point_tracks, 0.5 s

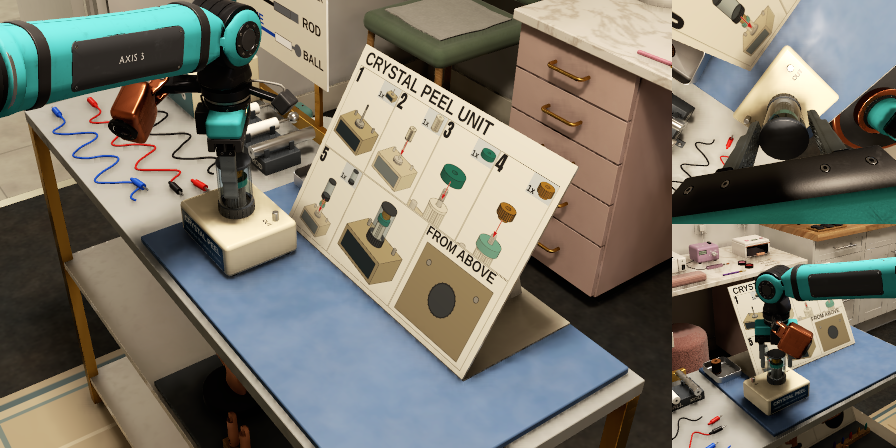R -148 -69 1292, 0 82 58, -3 58 -82, 62. Camera 820, 0 -82 -58
0: (226.8, 101.6, 1.223)
1: (236.4, 160.7, 1.326)
2: (229.3, 190.9, 1.259)

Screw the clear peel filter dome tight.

0: (227.4, 101.5, 1.223)
1: (245.1, 166.0, 1.314)
2: (221.0, 185.2, 1.271)
